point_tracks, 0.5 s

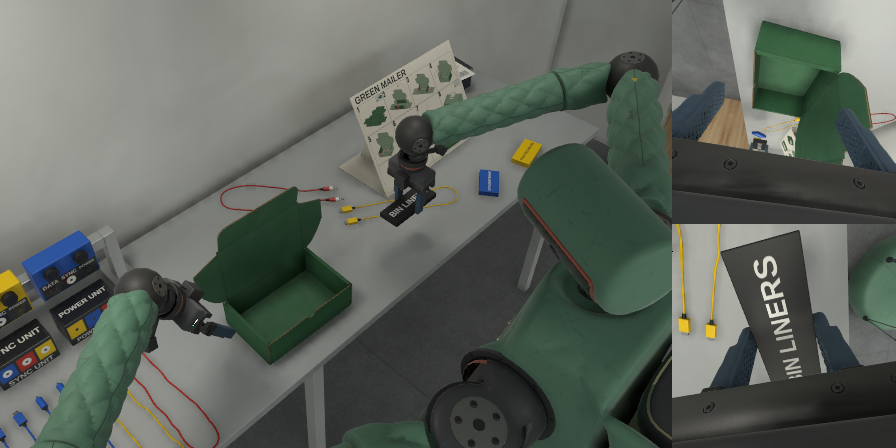R 180 -54 1674, 1 70 71, 71 49 -50, 55. L -249 180 1343, 42 29 86, -69 -51 51, 110. Base. Camera 1296, 0 -71 -71
0: (411.0, 164.0, 1.589)
1: (396.4, 194.0, 1.693)
2: (419.5, 208.5, 1.655)
10: (171.8, 302.0, 1.239)
11: (190.4, 295.0, 1.376)
12: (229.6, 333.1, 1.310)
base: (0.000, 0.000, 0.000)

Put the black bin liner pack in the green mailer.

0: (372.3, 188.6, 1.530)
1: (359.9, 218.3, 1.634)
2: (381.9, 233.5, 1.597)
10: (171.5, 302.9, 1.240)
11: (190.1, 295.8, 1.376)
12: (229.3, 333.9, 1.310)
